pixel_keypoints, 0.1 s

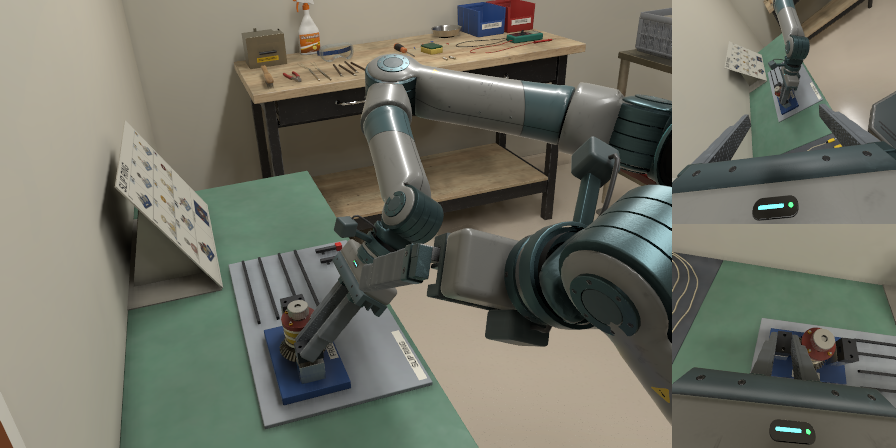R -43 187 934, -60 78 21, -26 -43 87, 26. L 97 66 578, -29 17 94, 94 23 24, 128. Base. Camera 685, -8 -88 -47

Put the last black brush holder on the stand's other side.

R518597503475694507469673499 L669588500 B500500500
